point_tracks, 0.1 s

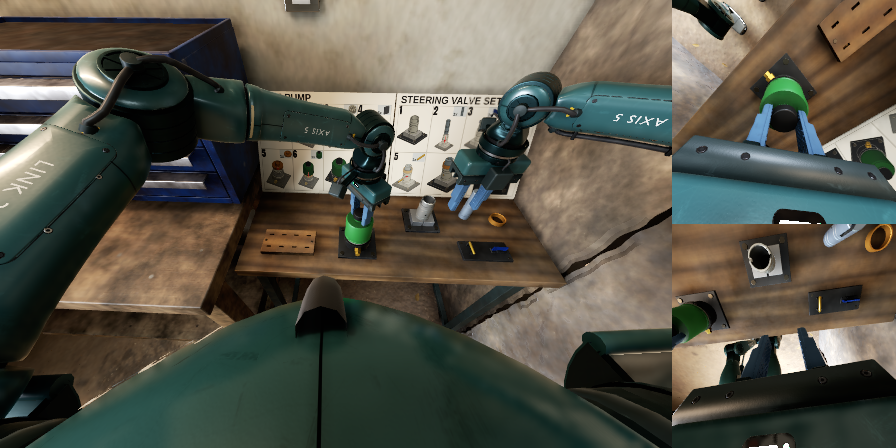R 277 -44 482, 0 64 77, 100 -4 3, 38. L 60 -22 545, -1 64 77, -55 -65 53, 33. Base. Head -3 51. Camera 529, 0 -63 -78
0: (493.9, 153.8, 0.390)
1: (450.2, 203.0, 0.481)
2: (476.6, 202.0, 0.483)
10: (365.0, 174.2, 0.452)
11: (353.2, 207.2, 0.559)
12: (366.4, 220.8, 0.531)
base: (0.000, 0.000, 0.000)
head: (-0.046, 0.887)

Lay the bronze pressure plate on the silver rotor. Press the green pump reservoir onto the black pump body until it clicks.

0: (494.0, 153.8, 0.390)
1: (450.2, 203.0, 0.481)
2: (476.7, 202.1, 0.483)
10: (364.7, 176.5, 0.457)
11: (354.1, 209.9, 0.561)
12: (364.9, 221.2, 0.538)
